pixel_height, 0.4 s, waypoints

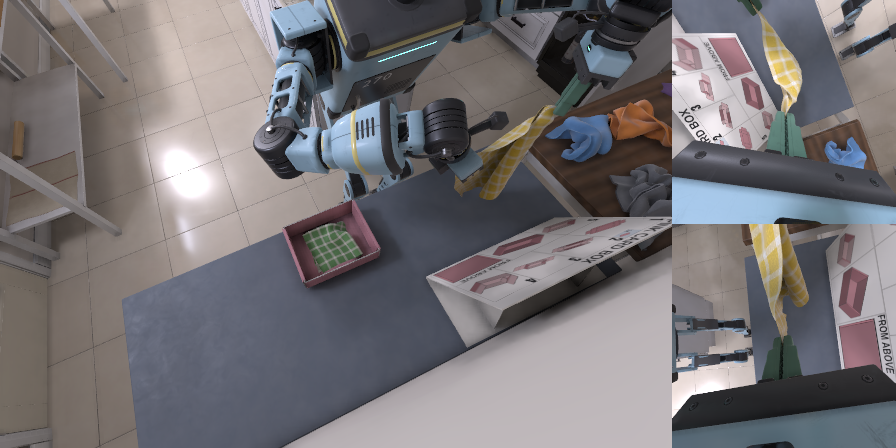R 238 562 417, 42 87 28, 48 5 -87, 2. L 415 461 476, -13 98 -14, 29 17 94, 2. Base. Camera 819, -5 89 45, 100 6 0

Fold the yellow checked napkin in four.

R454167267491503515498 L553115338507474501501
